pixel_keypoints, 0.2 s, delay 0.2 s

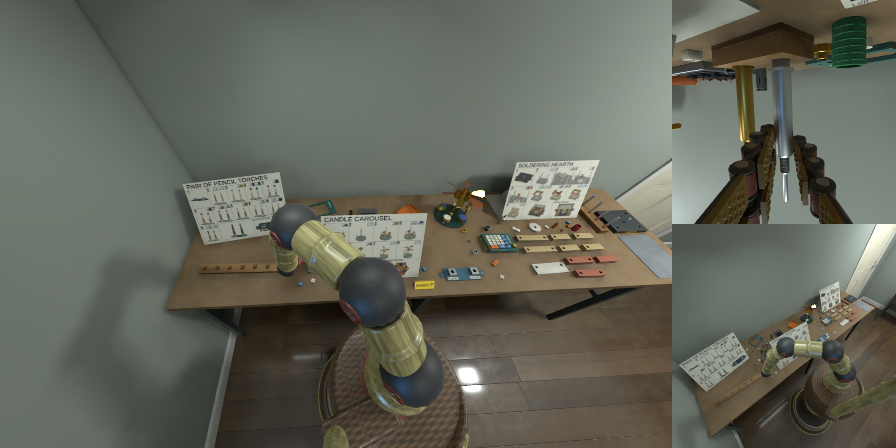R -46 -2 1049, 52 -61 60, -85 -41 32, 17. Base. Camera 937, 0 -61 -79

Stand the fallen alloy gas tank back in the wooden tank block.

R474524504492500506487497501 B500500500
